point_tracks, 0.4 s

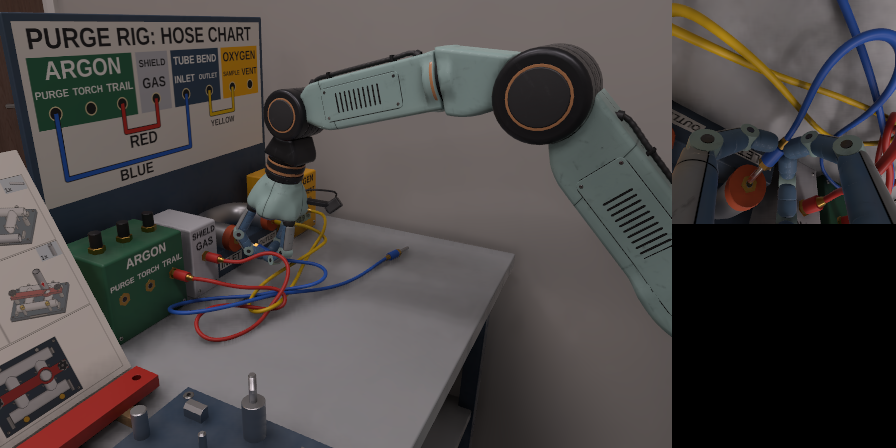R -116 56 881, -23 87 44, -38 33 -86, 6, tips 0 -15 132, 3 6 132, -7 9 132. Base. Camera 419, 2 -93 -36
0: (279.1, 192.4, 0.829)
1: (269.6, 253.7, 0.893)
2: (261.8, 259.7, 0.870)
3: (0.000, -0.015, 0.132)
4: (0.003, 0.006, 0.132)
5: (-0.007, 0.009, 0.132)
base: (0.000, 0.000, 0.000)

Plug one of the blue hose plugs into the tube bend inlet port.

0: (273.1, 192.9, 0.832)
1: (263.7, 254.3, 0.894)
2: (256.5, 259.8, 0.874)
3: (0.000, 0.002, 0.121)
4: (-0.015, -0.008, 0.113)
5: (0.009, -0.005, 0.115)
